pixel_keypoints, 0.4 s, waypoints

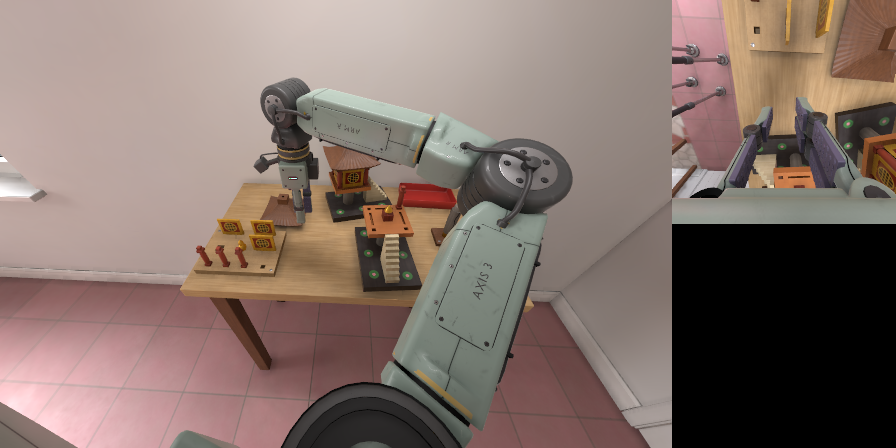R -84 -31 581, 0 73 68, 2 -68 73, 29. Base. Camera 547, 0 -73 -68

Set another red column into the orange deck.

R389457494402527494408506495 B500500500
